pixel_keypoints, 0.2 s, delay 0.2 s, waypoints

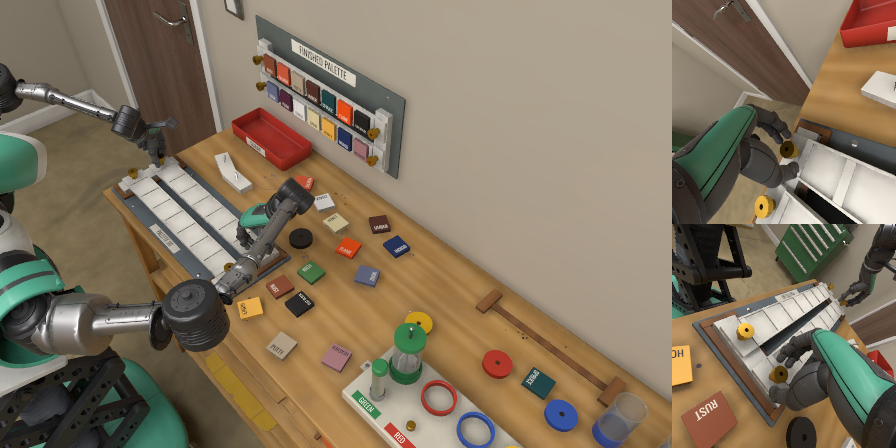R -182 53 1290, 1 68 74, -91 -31 29, 35, tips 15 21 125, 24 72 126, 6 72 125, -10 41 66, -22 39 60. L -493 -186 1519, 1 69 73, 9 72 -69, 35, tips 15 -22 124, 24 -71 125, 6 -72 125, -10 -41 66, -21 -39 60. Base. Camera 1042, -1 -68 -73

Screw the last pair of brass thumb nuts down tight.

R416480500431526513412538488t500505500i500495500m500495500r500500498l500500500 L312347498329403506316395492t500495500i500504500m500504500r500500499l501500499 B500500500
